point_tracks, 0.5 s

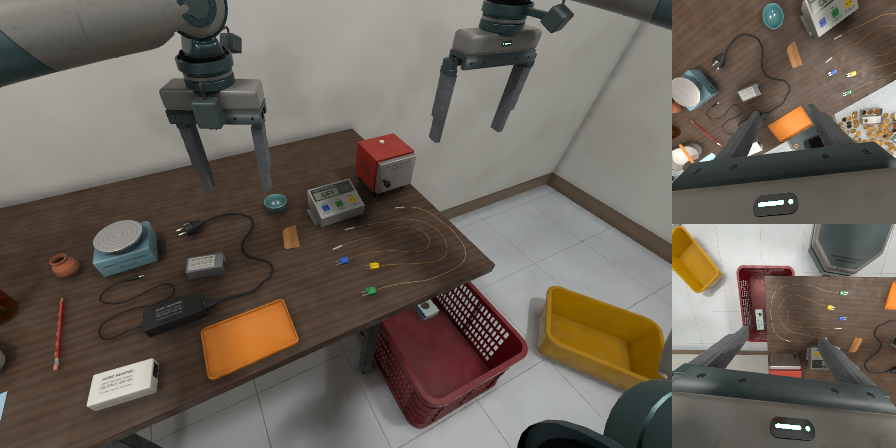R 253 -183 593, 0 72 70, -96 21 -21, 128. L -170 -71 532, -1 72 70, 100 1 0, 88. Camera 584, 0 -71 -70
0: (488.5, 60.2, 0.509)
1: (499.1, 122.6, 0.608)
2: (432.6, 133.4, 0.577)
10: (218.9, 115.2, 0.449)
11: (268.0, 182.4, 0.532)
12: (205.6, 181.7, 0.532)

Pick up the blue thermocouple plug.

0: (488.6, 60.0, 0.508)
1: (499.2, 122.4, 0.608)
2: (432.6, 133.4, 0.577)
10: (295.6, 165.6, 0.529)
11: (315.0, 224.7, 0.596)
12: (287.7, 208.8, 0.629)
